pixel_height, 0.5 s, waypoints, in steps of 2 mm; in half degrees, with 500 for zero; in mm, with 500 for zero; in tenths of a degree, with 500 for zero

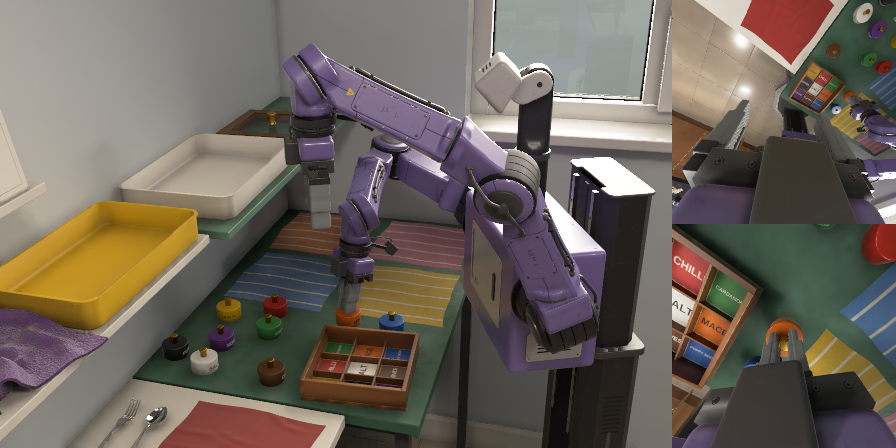R -5 870 1494, -15 98 -10, -54 0 84, 15. L -45 479 1128, 0 100 0, -11 0 99, 94. Base. Camera 1709, -1 41 91, 100 3 0

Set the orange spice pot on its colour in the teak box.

R353293447500500500485 L317206616 B500500500
